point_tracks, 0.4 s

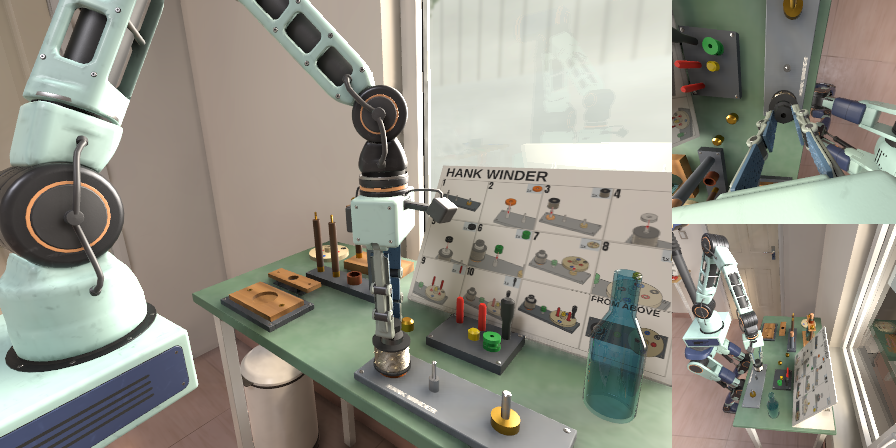R 77 133 531, 7 96 27, -41 28 -87, 28. Base. Camera 1157, -8 -96 -27
0: (384.7, 236.1, 0.498)
1: (392.4, 306.7, 0.552)
2: (382.8, 323.4, 0.509)
base: (0.000, 0.000, 0.000)

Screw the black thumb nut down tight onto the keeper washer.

0: (385.5, 237.2, 0.496)
1: (403.6, 313.2, 0.533)
2: (374.1, 319.3, 0.523)
